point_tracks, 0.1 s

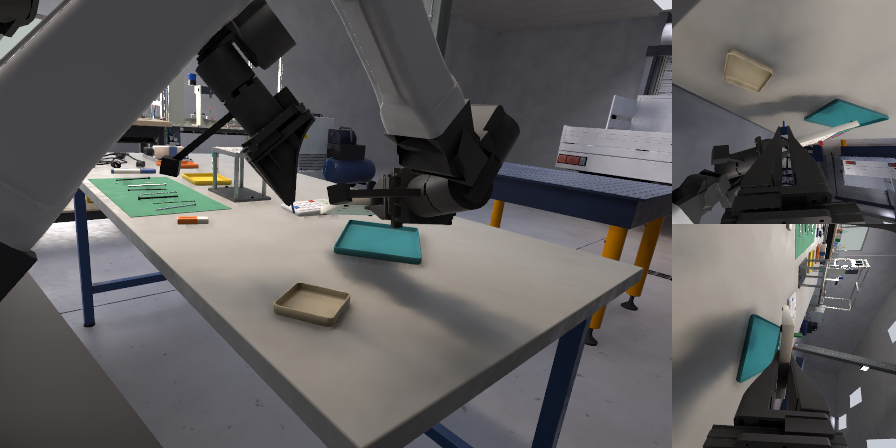R 53 -32 610, -27 7 96, 1 -100 7, 12. L -69 -37 552, 60 73 31, -31 -14 94, 9. Camera 241, 9 -96 -26
0: (404.0, 190.4, 0.495)
1: (369.7, 212.1, 0.609)
2: (369.7, 191.4, 0.612)
10: (225.2, 125.6, 0.515)
11: (283.0, 195.1, 0.566)
12: (287.0, 196.8, 0.539)

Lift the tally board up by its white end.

0: (428.8, 191.0, 0.500)
1: (396.8, 210.2, 0.616)
2: (397.1, 196.2, 0.618)
10: (227.6, 154.6, 0.492)
11: (291.2, 221.6, 0.541)
12: (293.9, 225.3, 0.518)
